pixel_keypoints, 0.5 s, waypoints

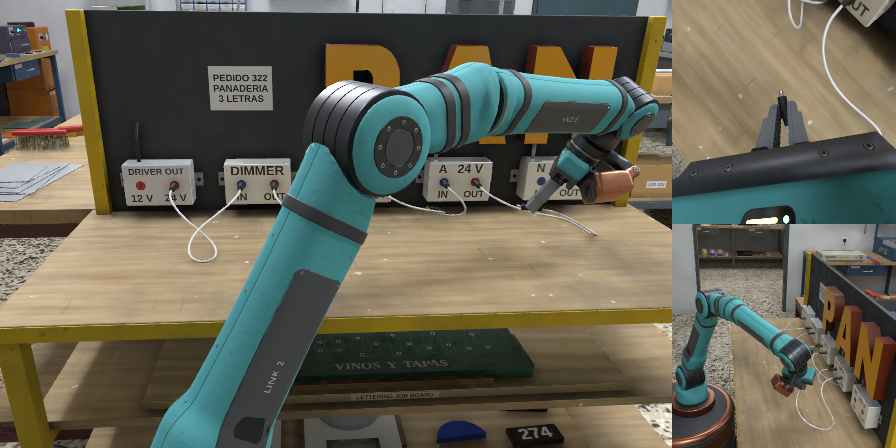R 378 -39 1066, -49 70 51, 42 -32 85, 11. Camera 440, 1 -93 -37

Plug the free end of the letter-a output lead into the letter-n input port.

R749386519712450556720449537
